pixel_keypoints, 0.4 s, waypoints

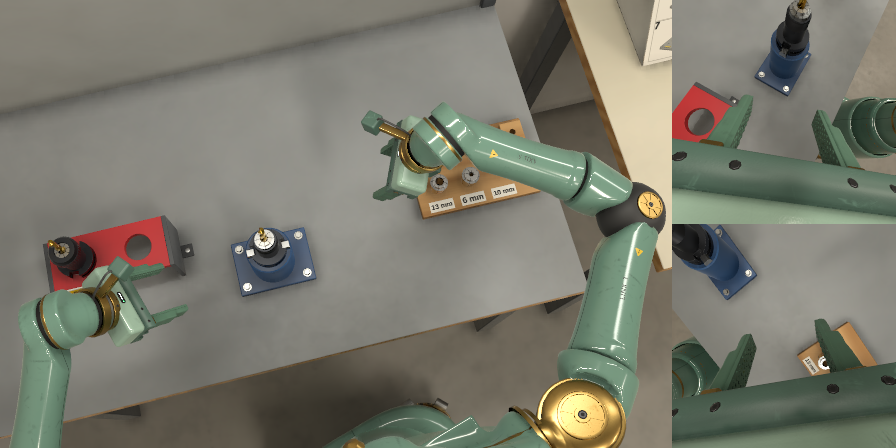R 79 -82 1253, -34 18 92, 18 -95 25, 65. L -262 103 1214, 55 -14 82, 53 82 -22, 66. Camera 2240, -1 -26 -97

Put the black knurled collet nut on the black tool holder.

R626347546599420546607350545 L270624500
